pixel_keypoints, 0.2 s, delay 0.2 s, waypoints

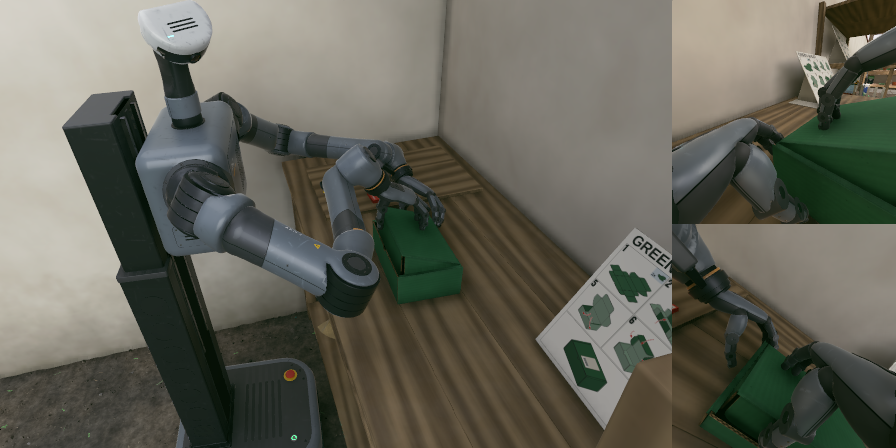R 162 -5 1173, 7 81 58, 98 -16 10, 86, tips 17 -3 123, 28 98 124, 6 101 123, -17 95 121. L 230 -6 1275, -6 100 -6, -90 -3 43, 78, tips 16 1 123, 28 -94 125, 6 -94 124, -17 -94 121. Base. Camera 1613, -6 -82 -57

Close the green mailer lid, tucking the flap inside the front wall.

R567441508544504504578500508t500513501i499489501m500491502r500498500 L584432500566495499598496502t500499500i500500500m500499500r500499500 B500500501
